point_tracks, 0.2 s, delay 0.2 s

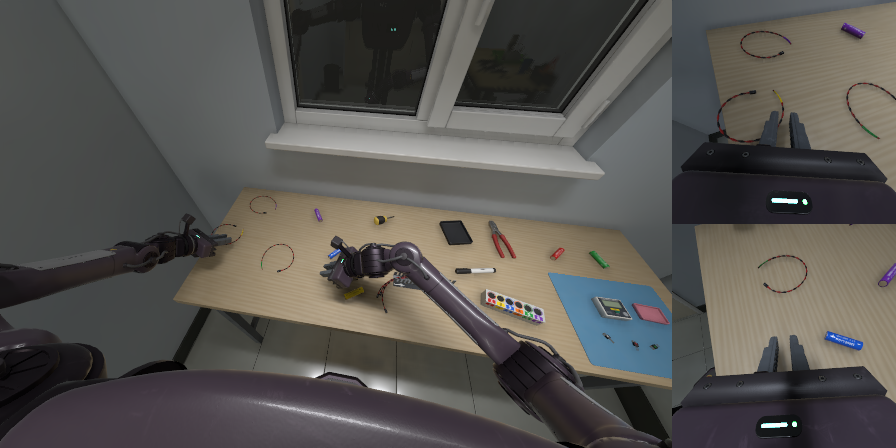R -31 146 704, -61 26 75, 41 -70 58, 16. L -401 53 813, 43 -8 90, 82 44 -36, 16. Camera 711, 0 -63 -77
0: (350.3, 265.0, 0.614)
1: (322.5, 274.3, 0.694)
2: (327.5, 264.8, 0.715)
10: (191.2, 243.0, 0.705)
11: (227.8, 240.0, 0.806)
12: (221.5, 235.4, 0.819)

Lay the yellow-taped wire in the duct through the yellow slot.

0: (350.2, 265.0, 0.614)
1: (322.4, 274.3, 0.694)
2: (327.4, 264.8, 0.715)
10: (196.2, 243.7, 0.726)
11: (231.3, 240.7, 0.827)
12: (225.0, 236.2, 0.840)
